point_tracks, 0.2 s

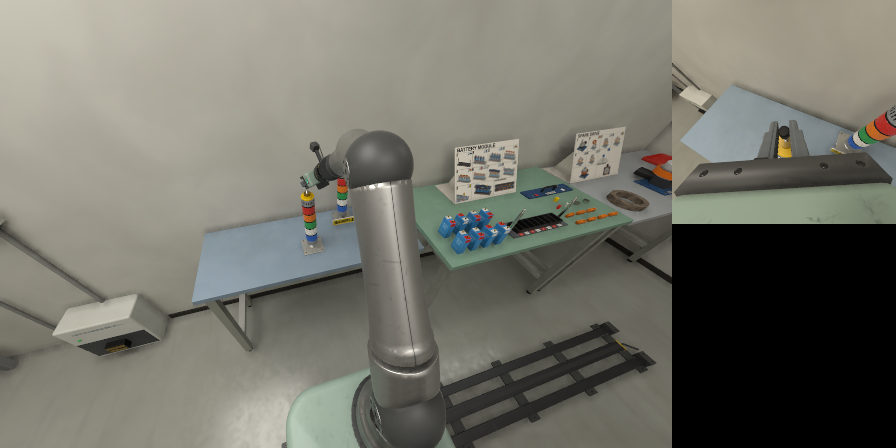R -114 -159 855, -55 9 83, 70 -49 52, 14. Base. Camera 1590, 0 -72 -69
0: (320.7, 172.6, 0.755)
1: (301.5, 183.2, 0.846)
2: (308.5, 179.7, 0.864)
base: (0.000, 0.000, 0.000)

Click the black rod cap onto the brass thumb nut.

0: (320.8, 175.3, 0.764)
1: (302.6, 185.2, 0.856)
2: (308.0, 182.3, 0.870)
